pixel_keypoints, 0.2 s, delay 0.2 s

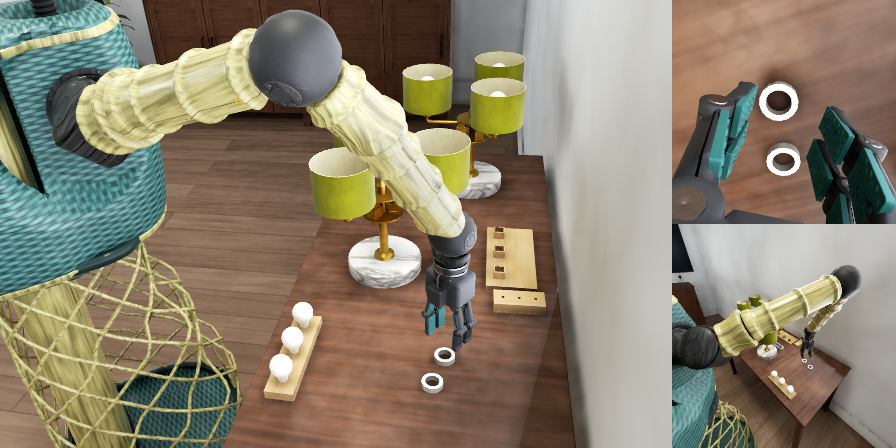R 222 210 1241, 7 84 53, 68 35 -64, 54. Base. Camera 937, -7 -84 -53

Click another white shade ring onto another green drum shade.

R608616524593671523622697524 B500500500
